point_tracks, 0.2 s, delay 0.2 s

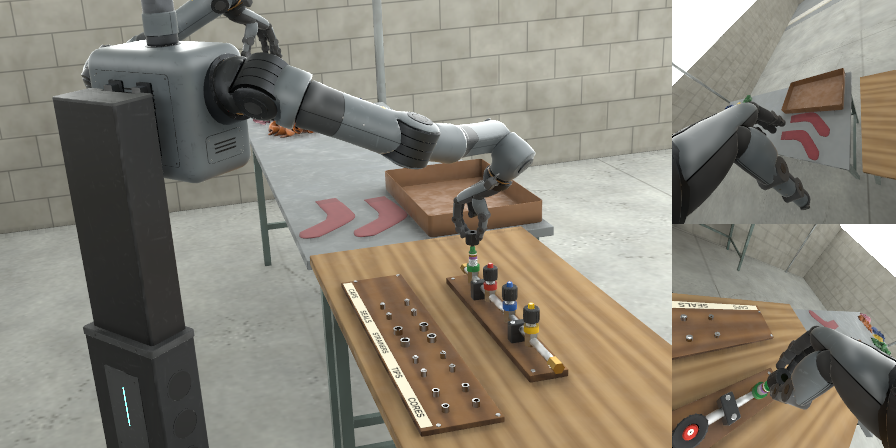R 313 19 1946, 7 94 33, -73 -18 66, 23, tips 17 25 124, 25 64 125, 6 66 125, -14 43 56. L -195 -430 2167, 7 94 34, -61 31 -73, 96, tips 17 13 122, 29 -106 123, 6 -107 125, -18 -107 121. Base. Camera 841, -7 -94 -34
0: (469.5, 181.4, 1.906)
1: (478.2, 232.8, 1.932)
2: (462.6, 229.3, 1.961)
3: (0.017, 0.025, 0.124)
4: (0.025, 0.064, 0.125)
5: (0.006, 0.066, 0.125)
6: (-0.014, 0.043, 0.056)
10: (254.5, 8.6, 2.127)
11: (243.7, 60.0, 2.125)
12: (274.2, 52.7, 2.210)
13: (0.017, 0.013, 0.122)
14: (0.029, -0.106, 0.123)
15: (0.006, -0.107, 0.125)
16: (-0.018, -0.107, 0.121)
base: (0.000, 0.000, 0.000)

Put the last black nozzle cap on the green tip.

0: (469.8, 190.6, 1.914)
1: (475.7, 241.0, 1.945)
2: (465.7, 238.7, 1.963)
3: (0.018, 0.036, 0.122)
4: (0.025, 0.060, 0.124)
5: (0.006, 0.059, 0.122)
6: (-0.013, 0.042, 0.056)
10: (254.5, 8.6, 2.128)
11: (243.8, 60.0, 2.125)
12: (274.2, 52.8, 2.210)
